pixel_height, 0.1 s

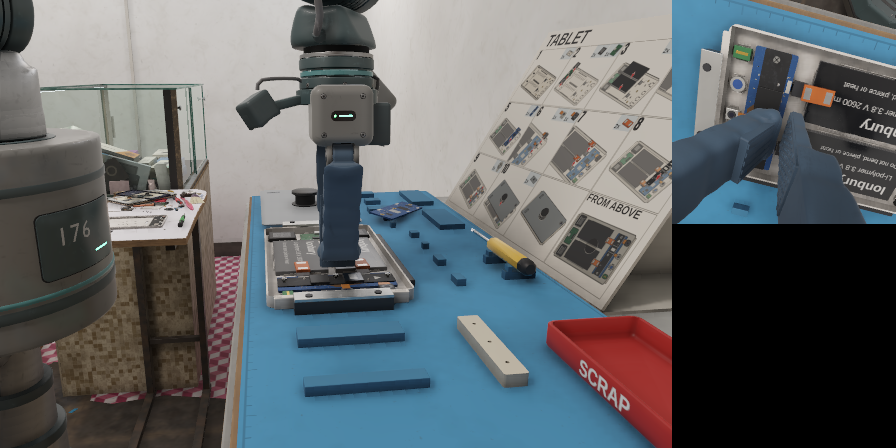R 1 158 479, 1 100 -7, -9 7 99, 5. Base. Camera 203, 0 26 97, 100 0 0

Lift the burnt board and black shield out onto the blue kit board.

R336256043500500500503 B500500500
